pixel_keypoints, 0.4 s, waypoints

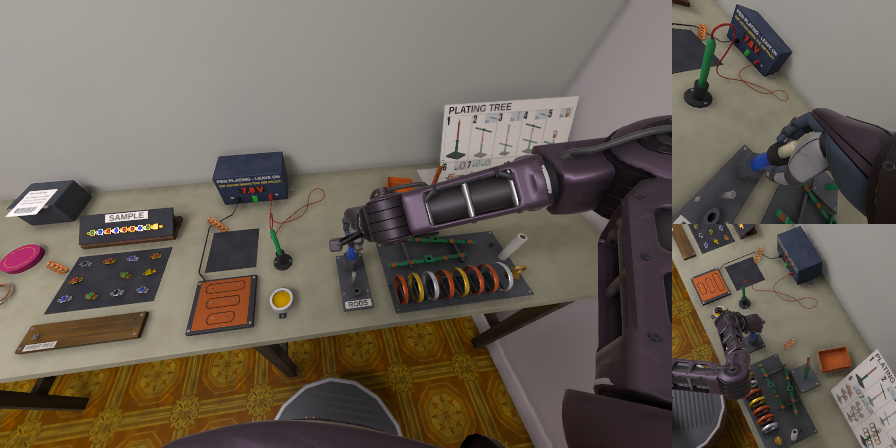R 39 35 530, 0 64 77, -26 -74 62, 33, tips 12 17 105, 20 62 105, 5 62 105, -8 34 55, -18 32 48. Base. Head 7 51. Camera 560, 0 -63 -78

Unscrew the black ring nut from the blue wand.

R519463501507534504524508497t500500500i500500500m500500500r500500500l501500501 B500500500
